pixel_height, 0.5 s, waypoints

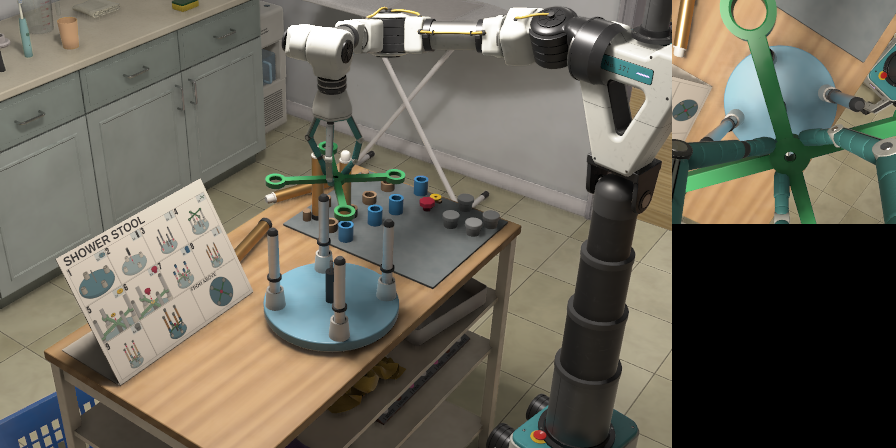R -4 1022 1798, 1 100 0, 80 -1 -60, 29, tips 0 -15 195, 21 10 198, -22 10 198. Base. Camera 1383, 0 54 84, 100 0 0

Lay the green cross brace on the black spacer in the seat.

R328213268500500501512t500527489i447477471m553477471 B500500500
